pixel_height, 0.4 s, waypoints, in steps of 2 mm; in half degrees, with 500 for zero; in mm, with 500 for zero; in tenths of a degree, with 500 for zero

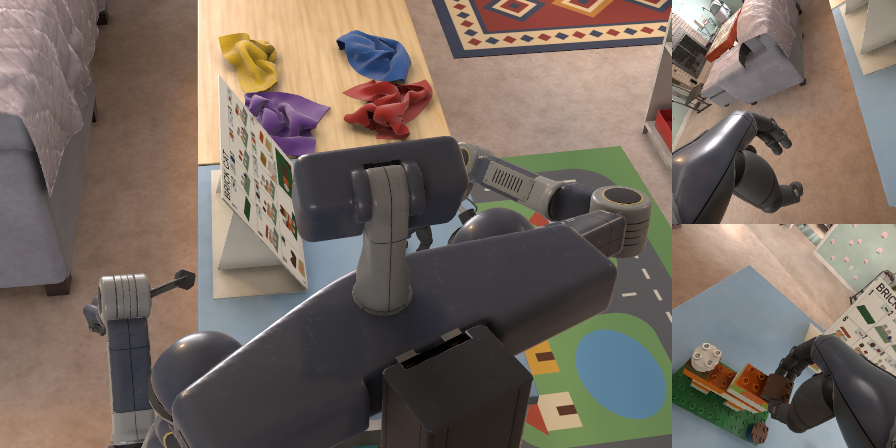R 117 1231 1277, 0 100 0, -99 0 -15, 26, tips 14 26 124, 23 66 125, 5 66 125, -11 43 56, -22 42 51. L -356 1175 1037, 0 100 -1, 50 -1 -86, 43, tips 15 -18 124, 24 -76 125, 6 -75 125, -10 -41 66, -21 -39 60. Base. Camera 2138, -1 66 75, 100 1 0

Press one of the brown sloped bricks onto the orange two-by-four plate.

R405262451500500500486t502528490i499486495m500485494r500500500l500500500 L128338482500500500501t500501500i500500500r500500499l500500500
